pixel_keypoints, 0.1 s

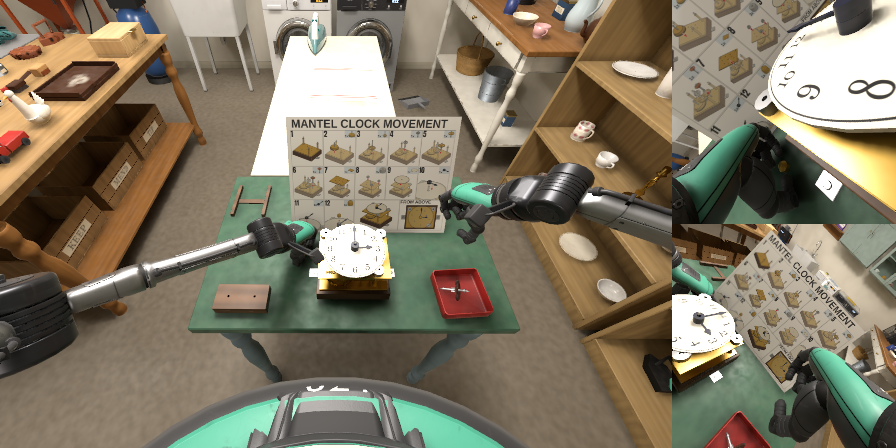R 240 7 575, -1 61 79, -34 -74 58, 17, tips 17 24 107, 17 70 108, 6 43 75, -10 40 66, -21 39 60. L -80 77 745, -1 62 79, -41 71 -56, 16, tips 17 -25 106, 17 -69 108, 6 -44 75, -10 -40 66, -21 -39 60. Base. Head 0 52. Camera 1489, 0 -62 -78

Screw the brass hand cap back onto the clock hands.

R638440500621516497609491503t500500500i500500500m500500500r500500500l500500500 L465502503467549506471536500t501499500i500501500m500500500r500500501l500500500 B500500500 E500500
